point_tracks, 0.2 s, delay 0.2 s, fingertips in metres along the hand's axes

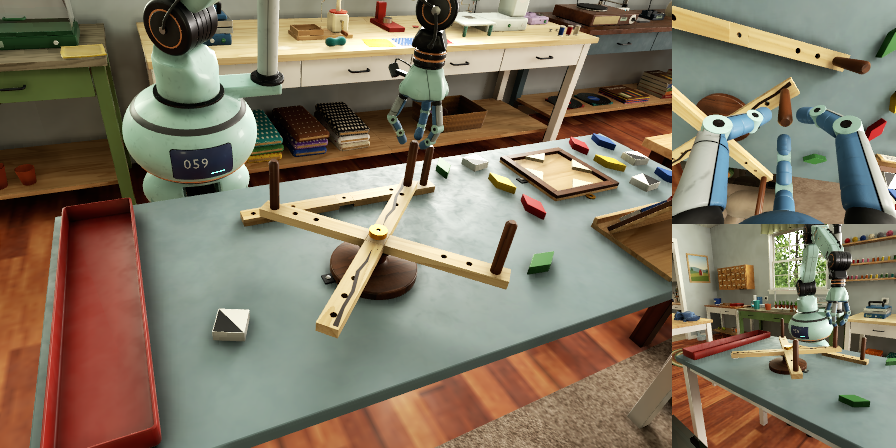R 164 -179 957, -7 81 58, 99 -1 12, 33, tips 0 -25 146, 21 13 146, -21 12 146. Base. Camera 1371, 6 -81 -58
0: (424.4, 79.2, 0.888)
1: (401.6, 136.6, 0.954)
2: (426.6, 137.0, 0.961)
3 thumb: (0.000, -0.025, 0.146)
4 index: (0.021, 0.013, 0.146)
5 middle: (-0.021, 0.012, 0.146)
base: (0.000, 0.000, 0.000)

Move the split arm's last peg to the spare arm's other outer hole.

0: (420.2, 105.8, 0.920)
1: (398.9, 159.6, 0.986)
2: (422.3, 159.8, 0.993)
3 thumb: (0.000, -0.024, 0.147)
4 index: (0.020, 0.011, 0.146)
